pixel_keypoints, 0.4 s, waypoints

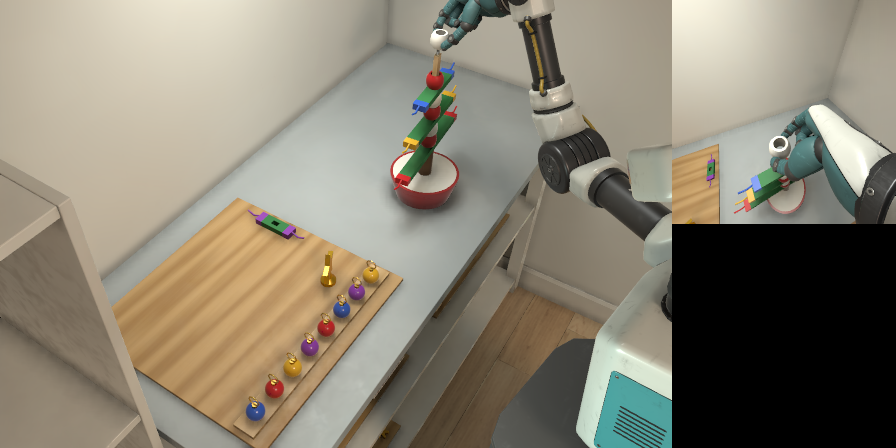R 204 -359 1327, -58 68 44, -28 -67 69, 19, tips 16 23 124, 16 68 126, 6 45 63, -10 43 56, -22 42 51. Base. Camera 1074, 0 -71 -70

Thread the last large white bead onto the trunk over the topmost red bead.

R644157511605237514600228506t501518496i502482495m500500500r500500500l500500500 B500500500
